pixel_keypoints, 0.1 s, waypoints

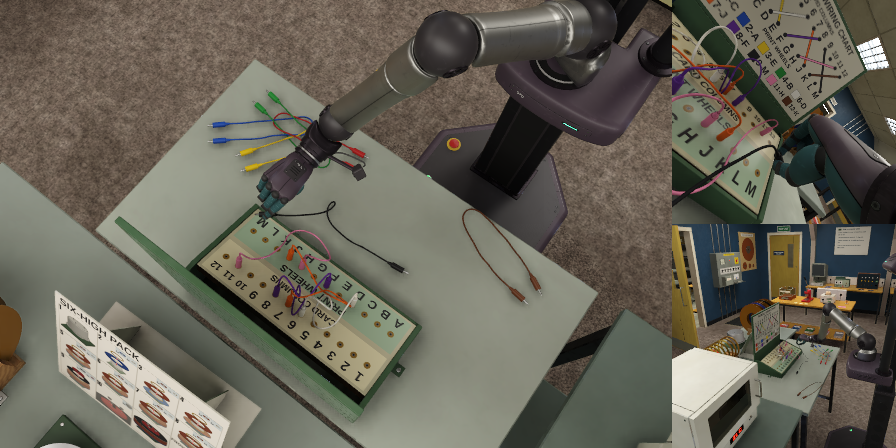R -141 -25 1320, -54 57 62, -39 49 -78, 2, tips 15 34 124, 16 57 126, 6 45 63, -10 43 56, -22 42 51. Base. Camera 2192, -1 -32 -95

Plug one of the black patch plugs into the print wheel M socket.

R440405504430473496424477500t501509497i501492497m500500500r500499500l501499500 B500499500
